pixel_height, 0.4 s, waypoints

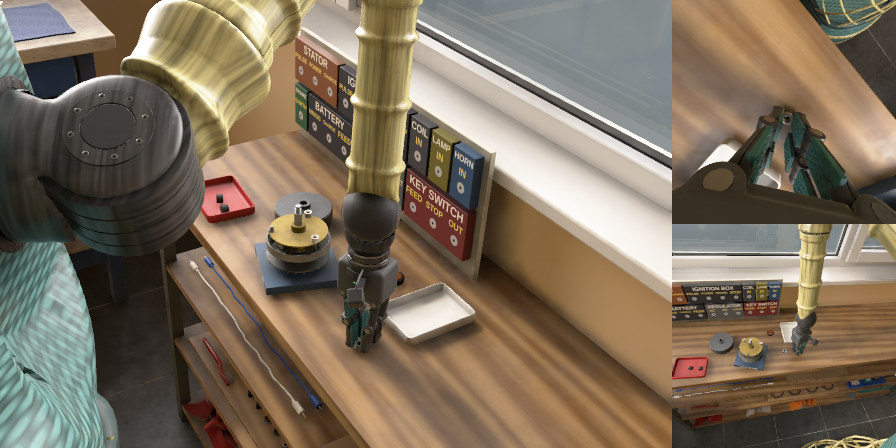R 67 875 1013, 0 100 -1, -84 0 54, 13. Base. Camera 898, 1 55 84, 100 -2 0

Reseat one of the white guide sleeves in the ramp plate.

R357297085500468500498 B500500500
